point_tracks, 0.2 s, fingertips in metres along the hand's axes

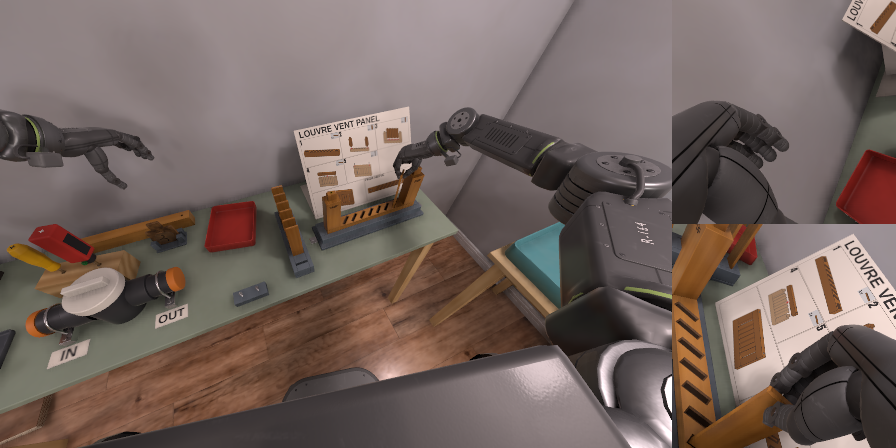R 204 -150 684, -7 59 81, -93 -34 16, 0, tips 13 35 104, 20 47 105, 6 46 105, -9 36 47, -18 35 42. L -411 -112 456, 5 47 88, -26 86 -45, 66, tips 12 0 104, 18 -78 106, 3 -79 105, -11 -79 102, -23 -80 90. Base. Head -10 52. Camera 1432, 0 -61 -79
0: (416.0, 139.0, 0.588)
1: (404.9, 174.9, 0.683)
2: (398.5, 173.0, 0.686)
3 thumb: (0.013, 0.035, 0.104)
4 index: (0.020, 0.047, 0.105)
5 middle: (0.006, 0.046, 0.105)
6 ring: (-0.009, 0.036, 0.047)
7 little: (-0.018, 0.035, 0.042)
10: (68.9, 115.3, 0.351)
11: (118.8, 184.5, 0.437)
12: (146.6, 152.9, 0.475)
13 thumb: (0.012, 0.000, 0.104)
14 index: (0.018, -0.078, 0.106)
15 middle: (0.003, -0.079, 0.105)
16 ring: (-0.011, -0.079, 0.102)
17 little: (-0.023, -0.080, 0.090)
base: (0.000, 0.000, 0.000)
head: (-0.176, 0.906)

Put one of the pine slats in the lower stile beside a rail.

0: (415.9, 139.5, 0.589)
1: (404.9, 175.3, 0.684)
2: (398.5, 173.4, 0.687)
3 thumb: (0.013, 0.034, 0.104)
4 index: (0.020, 0.046, 0.105)
5 middle: (0.006, 0.045, 0.105)
7 little: (-0.018, 0.036, 0.042)
10: (69.2, 115.1, 0.351)
11: (119.1, 184.3, 0.437)
12: (146.8, 152.8, 0.476)
13 thumb: (0.012, 0.001, 0.105)
15 middle: (0.004, -0.079, 0.105)
16 ring: (-0.010, -0.079, 0.102)
17 little: (-0.024, -0.080, 0.090)
